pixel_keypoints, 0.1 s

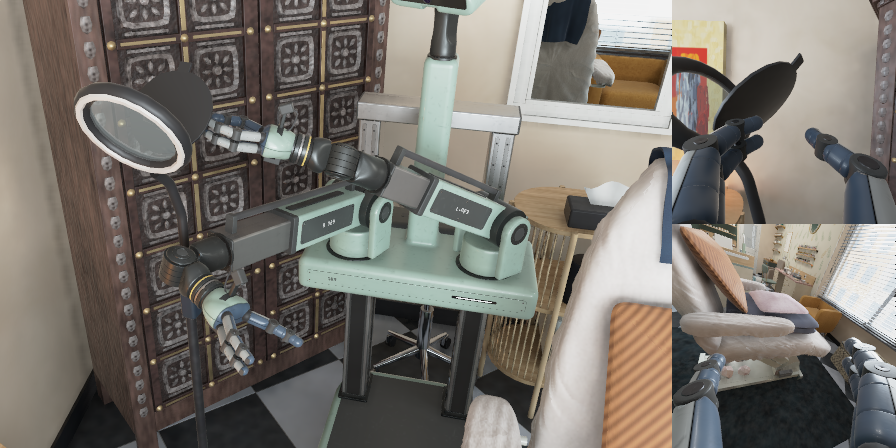R -111 214 1046, 74 56 -38, -50 7 -86, 126, tips 0 -75 146, 12 74 147, -12 74 147. L -223 -186 1150, -95 -27 -15, -1 -46 89, 46, tips 0 32 146, 12 -31 147, -12 -31 147. Camera 1772, 3 -88 -47

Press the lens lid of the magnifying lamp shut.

R387622500 L423368492364331494357348489t500500500i500500500m500500500
